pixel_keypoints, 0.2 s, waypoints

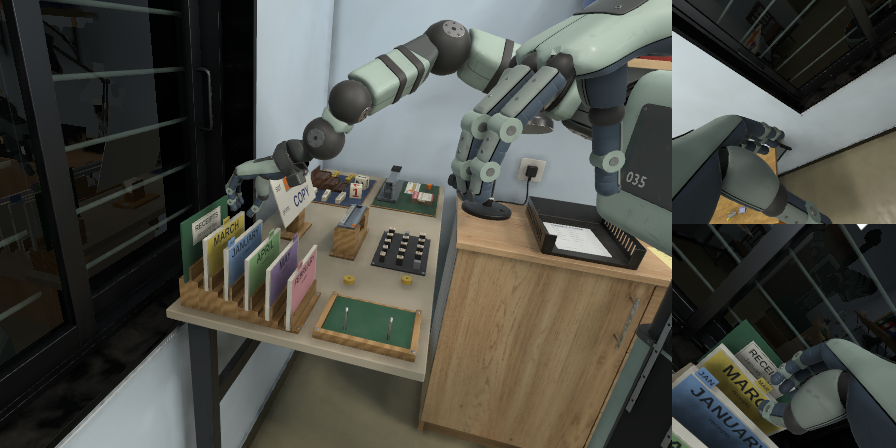R -170 -30 775, -33 84 43, -91 -41 9, 18, tips 13 24 104, 18 55 105, 3 55 105, -10 55 102. L 126 -28 264, -8 91 40, 99 1 17, 81, tips 13 10 103, 18 -89 104, 3 -89 105, -11 -90 102. Base. Camera 1315, 8 -91 -40

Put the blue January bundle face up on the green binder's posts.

R425404513418499512398484513t500500501i500500500m500501500r500500500 L764117500 B500500500
